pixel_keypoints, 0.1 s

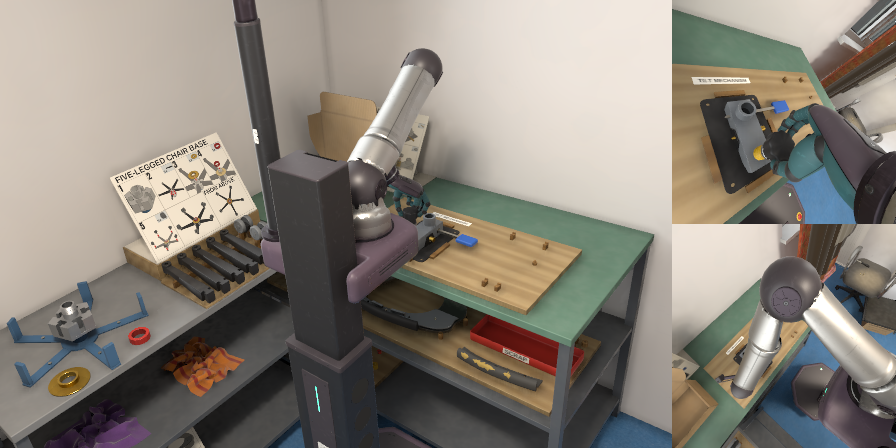R 229 -37 1893, 9 86 49, 100 -6 -7, 41, tips 13 17 124, 23 74 125, 6 73 125, -11 43 56, -22 42 51. Base. Camera 1853, -9 -87 -49

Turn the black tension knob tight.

R571428501566477506579483495t506527494i499488497m500491497r500500500l501499501 B500500500
